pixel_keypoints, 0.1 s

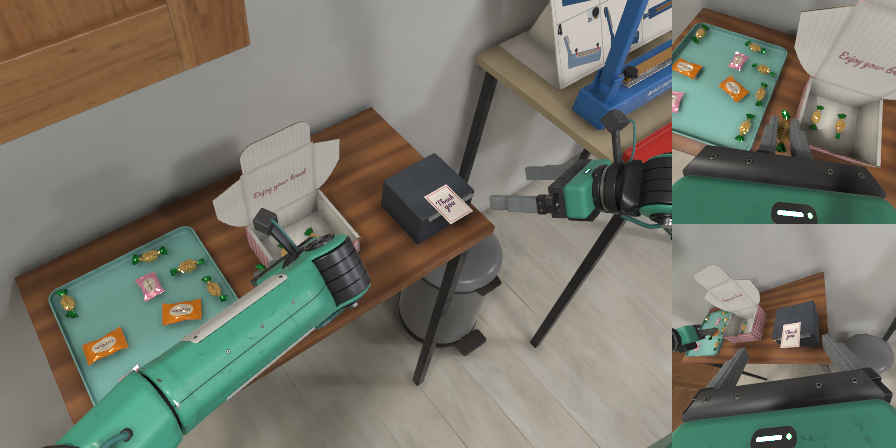R 274 -56 869, -72 -5 69, 65 -41 64, 110. L -102 73 877, -48 8 87, 72 -54 44, 18. Base. Camera 1651, 0 -59 -81

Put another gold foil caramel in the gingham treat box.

R760445500 L472537520456532522438547527 B500500500
